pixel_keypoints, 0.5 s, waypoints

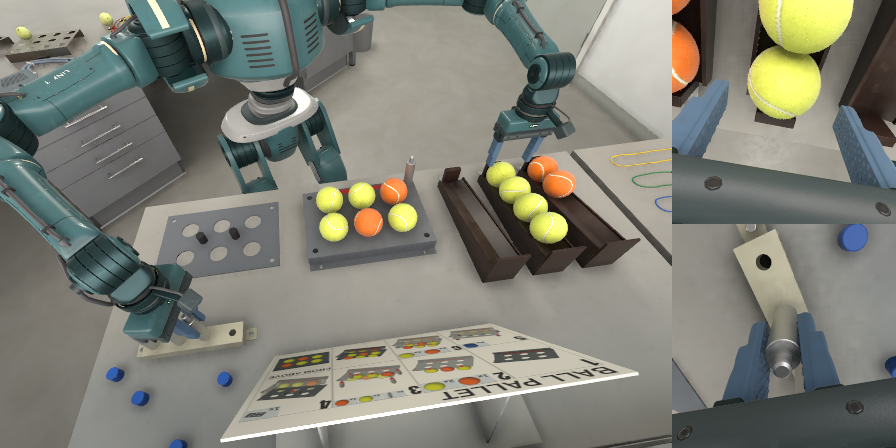R -252 180 565, 20 61 76, -5 78 -62, 21. L 415 -158 761, 5 62 78, -99 13 -4, 79. Base. Camera 626, -6 -62 -79

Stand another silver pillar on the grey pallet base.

R334567459377611455374628477 L692334500 B500500500
